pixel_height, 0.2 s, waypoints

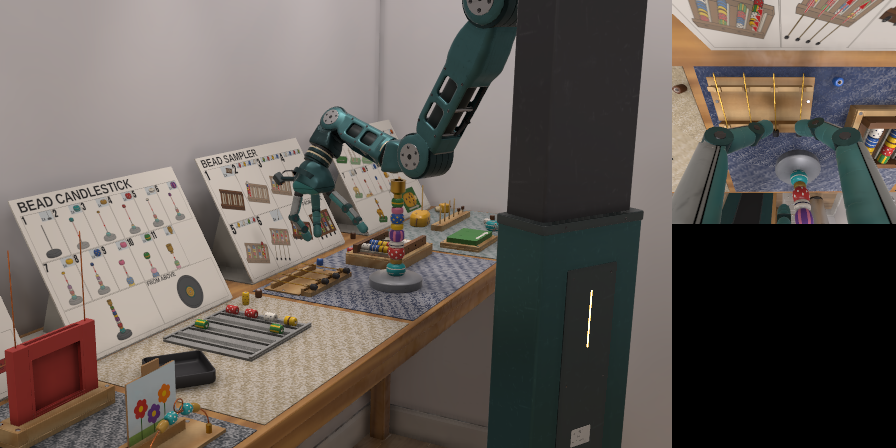R -37 457 1881, 7 100 -3, 85 -4 52, 92, tips 0 -24 152, 21 12 152, -100 58 134. Base. Camera 560, 0 23 97, 100 -1 0

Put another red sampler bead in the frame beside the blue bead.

R305237103500499501501t500499500i500500500m500500500 B500500500
